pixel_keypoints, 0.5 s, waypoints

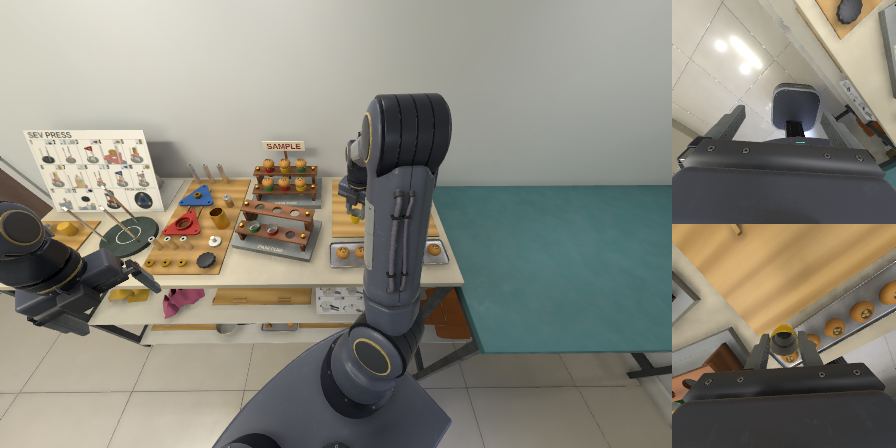R 66 -36 767, 0 64 77, 87 38 -32, 40. L -406 155 441, 0 64 77, 75 -50 42, 110. Base. Head -41 50. Camera 687, 0 -64 -77

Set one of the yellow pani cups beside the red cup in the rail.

R455434409455474423466486418 L228576499322590500243657500 B500500500
